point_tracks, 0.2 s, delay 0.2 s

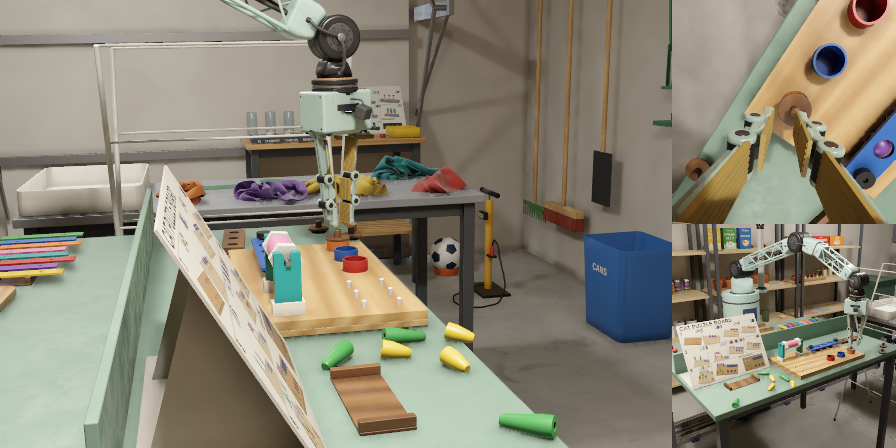R 6 -22 1578, 3 98 21, -79 15 -59, 27. Base. Camera 396, -2 -98 -20
0: (336.0, 151.7, 1.553)
1: (347.1, 210.2, 1.592)
2: (328.5, 213.7, 1.564)
base: (0.000, 0.000, 0.000)

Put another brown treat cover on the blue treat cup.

0: (335.5, 142.3, 1.642)
1: (345.9, 196.2, 1.697)
2: (335.4, 202.4, 1.639)
